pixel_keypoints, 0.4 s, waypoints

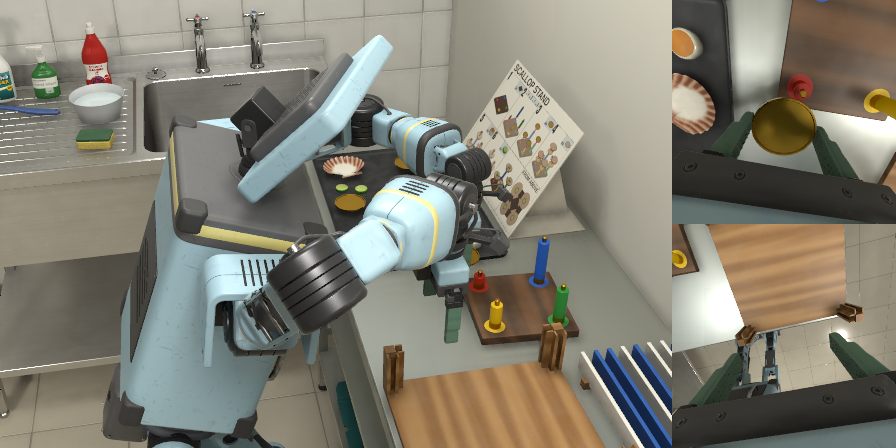R 166 139 1421, 1 83 55, 19 54 -82, 110. L 264 63 1881, 1 83 55, 5 55 -83, 75. Base. Camera 2092, -1 -83 -55

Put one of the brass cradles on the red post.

R605535500 L630474497630565499624529496
